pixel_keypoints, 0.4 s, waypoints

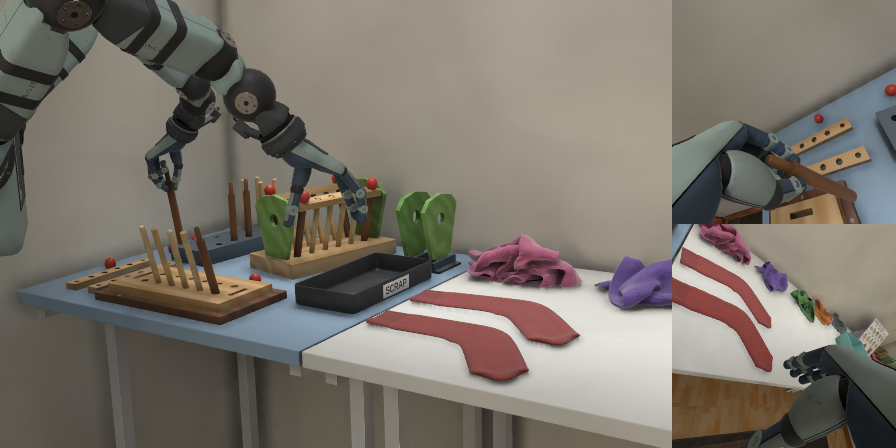R -18 -10 1360, 4 98 21, 96 -9 25, 81, tips 13 -10 103, 18 89 104, 3 90 105, -11 90 102. L -342 -80 2000, 11 94 31, 97 -3 -25, 6, tips 12 -30 104, 20 -52 106, 5 -44 105, -8 -36 47. Base. Camera 531, -4 -98 -21

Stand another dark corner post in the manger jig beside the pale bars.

R483361500 L271386421293470430283475425t501491497i498508497m500501500r500500500 B500500500
